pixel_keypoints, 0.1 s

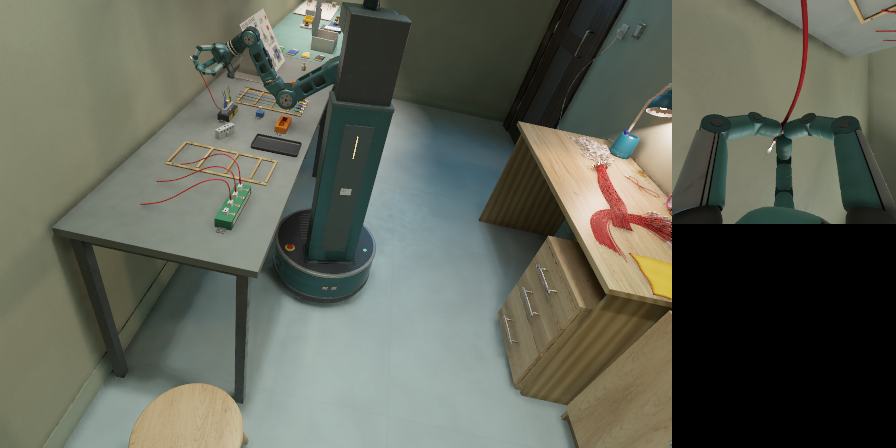R -536 -597 1540, -76 56 -32, 45 10 -89, 6, tips 0 -13 135, 7 4 136, -11 6 135. Base. Camera 1620, 16 -77 -62

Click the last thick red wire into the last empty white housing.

R387250505359266499359264505t500502499i496496496m502499499
